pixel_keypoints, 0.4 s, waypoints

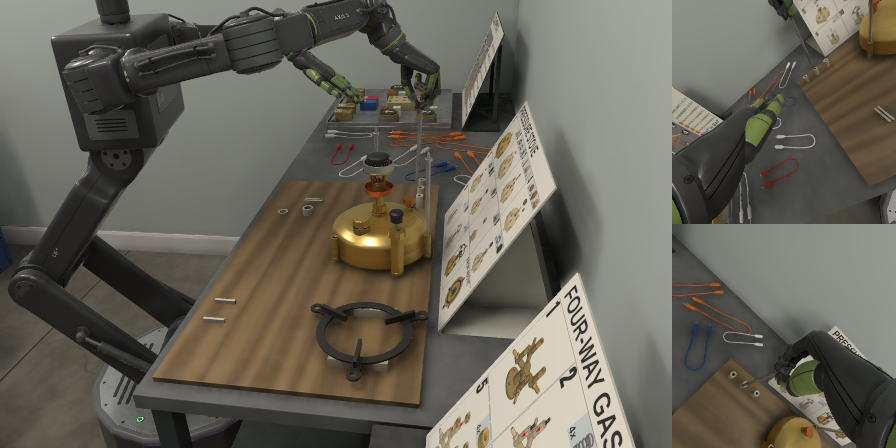R 182 -263 1258, 5 89 46, 100 -4 -4, 0, tips 15 41 124, 23 55 125, 6 54 124, -10 42 56, -22 42 51. L -42 -297 1468, 1 88 47, -98 -8 17, 30, tips 55 -104 74, 27 -144 97, 5 -153 102, -18 -145 97, -40 -123 85. Base. Camera 601, -5 -88 -46

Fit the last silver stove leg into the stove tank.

R554213465550301466559300466t501507498i499496499m500497499r499500500l500500500 L482254500474324500491326500t500500500i500501500m500501501l500500500 B500500499
